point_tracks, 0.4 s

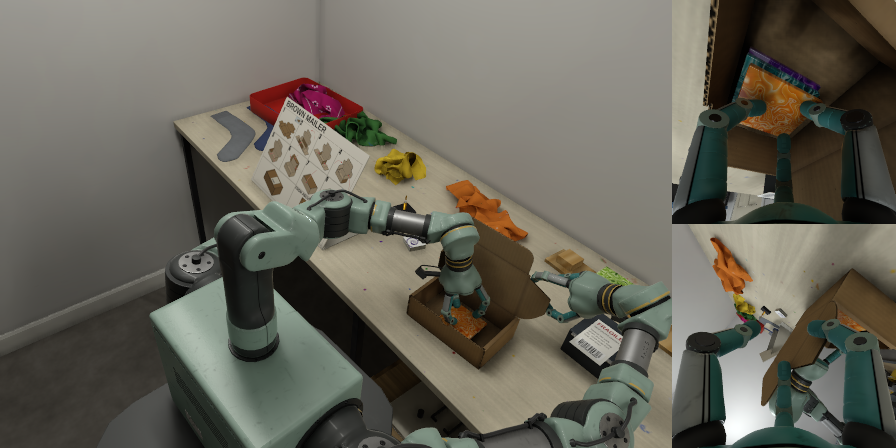R 469 140 1127, -37 -2 93, -83 46 -32, 61, tips 0 -38 147, 34 19 147, -33 20 146. L 303 211 1235, 18 81 55, -20 -52 83, 46, tips 0 29 146, 27 -16 146, -28 -16 146. Base. Camera 984, 3 -77 -63
0: (593.9, 295.1, 1.015)
1: (560.8, 277.6, 1.139)
2: (535.1, 296.1, 1.114)
3: (0.000, -0.038, 0.147)
4: (0.034, 0.019, 0.147)
5: (-0.033, 0.020, 0.146)
10: (458.6, 272.8, 1.168)
11: (455.3, 301.8, 1.262)
12: (466.4, 319.8, 1.208)
13: (0.000, 0.029, 0.146)
14: (0.027, -0.016, 0.146)
15: (-0.028, -0.016, 0.146)
base: (0.000, 0.000, 0.000)

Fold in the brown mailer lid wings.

0: (592.2, 300.5, 1.011)
1: (554.8, 285.9, 1.135)
2: (529.9, 299.9, 1.101)
10: (458.3, 274.5, 1.172)
11: (454.8, 303.3, 1.266)
12: (466.4, 322.1, 1.208)
13: (0.000, 0.034, 0.148)
14: (0.027, -0.016, 0.147)
